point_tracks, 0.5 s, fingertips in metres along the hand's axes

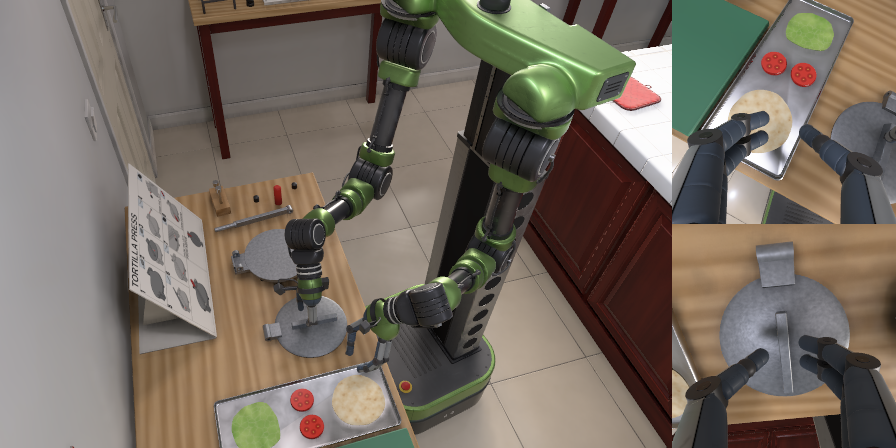R -72 227 1405, -8 68 73, -25 -72 64, 32, tips 0 -25 145, 12 24 147, -12 24 147. L 50 305 1265, -46 81 37, -62 -59 52, 32, tips 0 25 145, 12 -24 147, -12 -24 147. Base. Camera 2133, 2 -67 -74
0: (308.8, 284.1, 1.318)
1: (308.6, 320.9, 1.389)
2: (304.3, 304.1, 1.422)
3 thumb: (0.000, -0.025, 0.145)
4 index: (0.012, 0.024, 0.147)
5 middle: (-0.012, 0.024, 0.147)
10: (382.7, 317.5, 1.221)
11: (349.8, 348.8, 1.278)
12: (364.3, 364.9, 1.251)
13 thumb: (0.000, 0.025, 0.145)
14 index: (0.012, -0.024, 0.147)
15 middle: (-0.012, -0.024, 0.147)
base: (0.000, 0.000, 0.000)

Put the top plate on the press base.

0: (308.3, 292.3, 1.343)
1: (308.1, 328.2, 1.413)
2: (303.8, 311.3, 1.447)
10: (382.7, 317.6, 1.220)
11: (349.7, 348.8, 1.278)
12: (364.4, 365.0, 1.251)
13 thumb: (0.000, 0.025, 0.146)
